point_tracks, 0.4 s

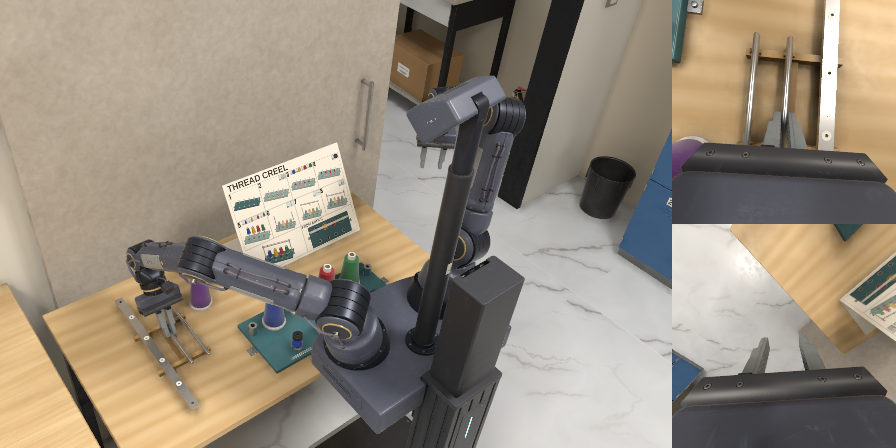R 291 -184 2046, -6 76 64, -100 -6 -2, 43. L -449 289 1812, 23 93 28, -79 35 -51, 9. Base. Camera 1436, 7 -76 -64
0: (436.5, 129.2, 1.969)
1: (440.5, 163.4, 2.047)
2: (420.1, 162.1, 2.046)
10: (155.1, 289.9, 1.779)
11: (163.9, 332.3, 1.805)
12: (173.7, 327.7, 1.820)
base: (0.000, 0.000, 0.000)

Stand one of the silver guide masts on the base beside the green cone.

10: (155.1, 273.6, 1.735)
11: (165.5, 315.5, 1.771)
12: (172.4, 312.0, 1.782)
